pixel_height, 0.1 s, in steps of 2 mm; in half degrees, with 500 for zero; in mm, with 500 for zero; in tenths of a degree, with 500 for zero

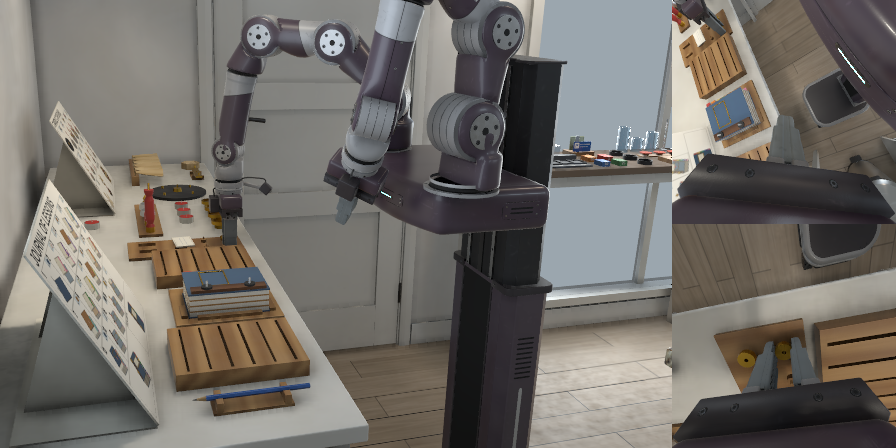R -240 543 1657, 0 100 0, 29 0 -96, 22. L 24 354 1254, -18 85 49, 89 35 -28, 0. Base. Camera 1426, 1 28 96, 100 -3 0

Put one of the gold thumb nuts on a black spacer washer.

R228238444500500500486 L343213536500500500501 B500500500
